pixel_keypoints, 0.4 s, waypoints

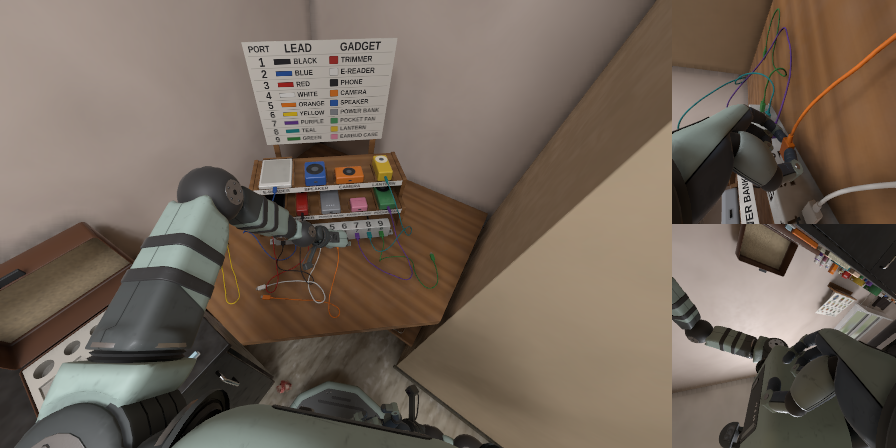R 67 330 415, -20 -86 -46, -97 24 -2, 14, tips 15 21 91, 14 58 92, 6 36 62, -9 34 55. L 4 72 803, -3 23 97, -100 7 -5, 5, tips 15 -28 90, 15 -52 91, 6 -38 53, -8 -36 47. Base. Head 9 50. Camera 1512, 0 -64 -77

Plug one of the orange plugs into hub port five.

R544818501547771501526779501t501499500i500499500m500500500r500500499 L496516543494524538498525537t501494497i501506497m500500500r500501501 B500500500
